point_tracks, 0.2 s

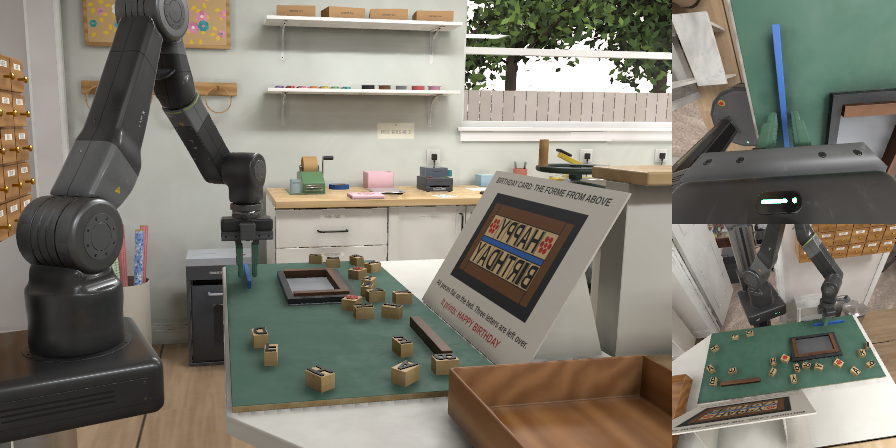R -196 104 1387, 0 99 16, 98 -3 19, 19. Camera 355, 0 -99 -16
0: (245.6, 216.5, 1.367)
1: (237.7, 270.5, 1.383)
2: (255.5, 269.8, 1.390)

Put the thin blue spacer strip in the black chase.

0: (245.6, 216.4, 1.367)
1: (242.0, 270.3, 1.384)
2: (251.2, 269.9, 1.388)
